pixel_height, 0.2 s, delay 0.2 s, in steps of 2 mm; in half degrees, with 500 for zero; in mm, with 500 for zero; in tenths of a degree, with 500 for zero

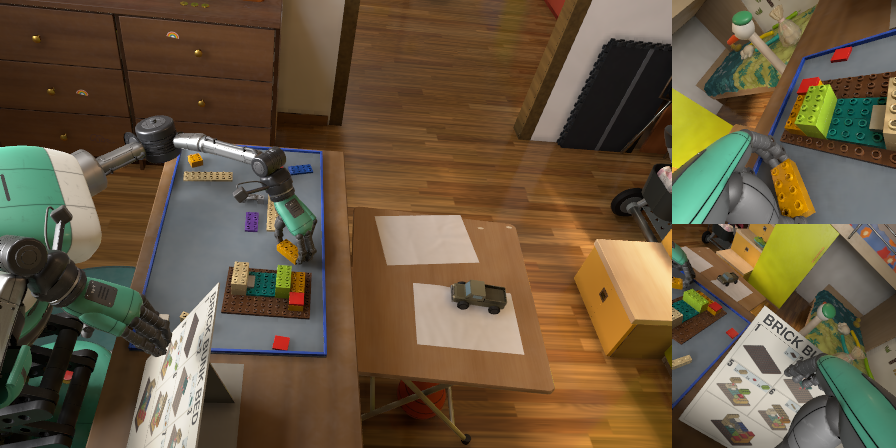R -240 789 504, 0 100 0, 100 0 3, 96, tips 15 -12 123, 21 106 124, 4 106 125, -13 107 122, -28 104 102. L 10 1017 910, -1 100 0, -74 -1 67, 59, tips 15 -9 124, 24 -83 125, 6 -83 125, -10 -40 63, -21 -39 57. Base. Camera 1821, 8 71 70, 99 -11 0

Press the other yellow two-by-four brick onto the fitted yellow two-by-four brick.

L291244410500500500485t501483499i500510500m500509499r500500495l500499497 B500500500
